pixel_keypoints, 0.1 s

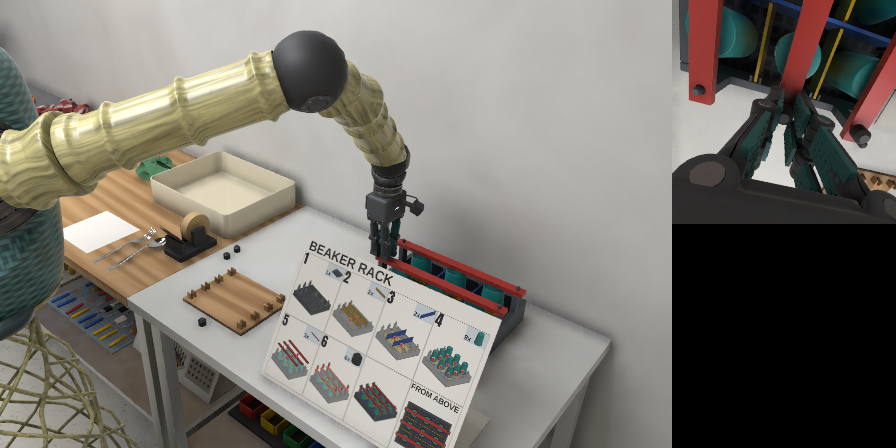R 111 57 1493, -2 87 50, -65 37 -67, 13. Camera 926, 2 -87 -50

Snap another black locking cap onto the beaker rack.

R549465500554527504539540495
